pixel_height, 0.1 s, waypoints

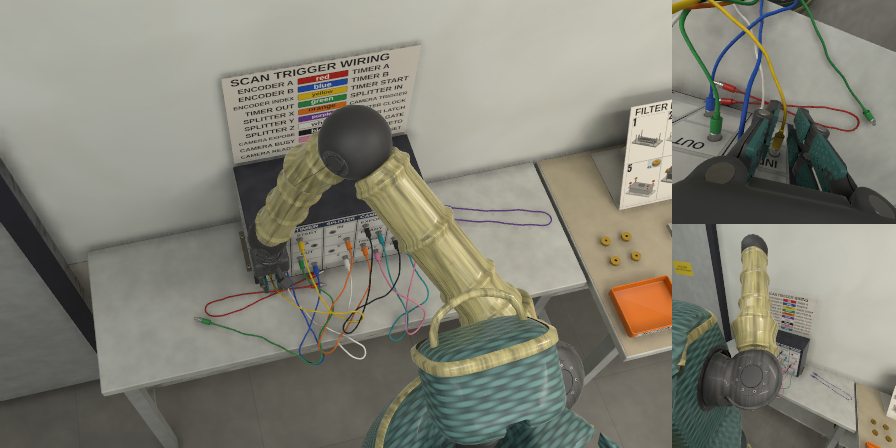R -103 1618 760, -1 100 4, -96 0 -26, 22. Base. Camera 1729, 3 87 49, 100 -3 0

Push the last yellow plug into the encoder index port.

R271279117500500500500 B499500500
